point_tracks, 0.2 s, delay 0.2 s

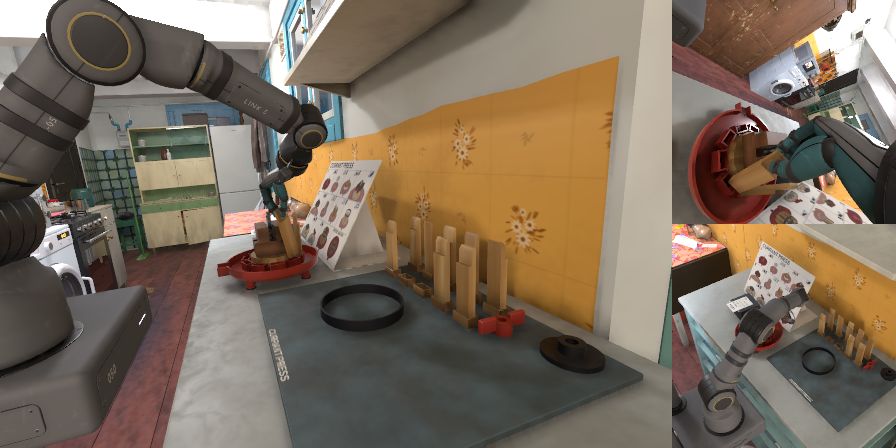R -127 -27 726, 12 86 50, -86 -16 49, 3, tips 13 32 104, 18 48 105, 4 48 105. Base. Camera 282, -8 -98 -20
0: (266.7, 159.9, 0.666)
1: (282.6, 211.7, 0.720)
2: (274.6, 210.2, 0.732)
3: (0.013, 0.032, 0.104)
4: (0.018, 0.048, 0.105)
5: (0.004, 0.048, 0.105)
base: (0.000, 0.000, 0.000)

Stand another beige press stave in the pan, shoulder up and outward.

0: (265.6, 162.7, 0.669)
1: (280.6, 214.6, 0.721)
2: (273.8, 213.4, 0.731)
3: (0.013, 0.044, 0.100)
4: (0.017, 0.041, 0.103)
5: (0.004, 0.043, 0.103)
